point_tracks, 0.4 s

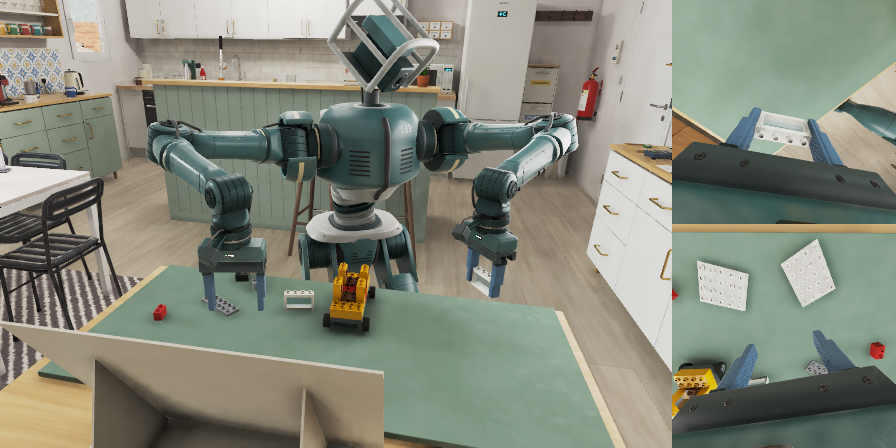R -182 144 827, -1 93 36, -100 -1 -3, 78. L 302 121 927, 1 93 37, -34 -35 87, 63. Base. Camera 546, 1 -93 -36
0: (231.3, 241.6, 0.783)
1: (262.6, 301.7, 0.828)
2: (208.9, 301.7, 0.825)
10: (488.9, 227.9, 0.883)
11: (469.6, 272.9, 0.963)
12: (494.9, 291.5, 0.891)
base: (0.000, 0.000, 0.000)

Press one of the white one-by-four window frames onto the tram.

0: (231.3, 241.6, 0.784)
1: (262.6, 301.8, 0.828)
2: (208.9, 301.7, 0.826)
10: (437.8, 208.9, 0.905)
11: (418.9, 257.3, 0.973)
12: (448.0, 268.1, 0.926)
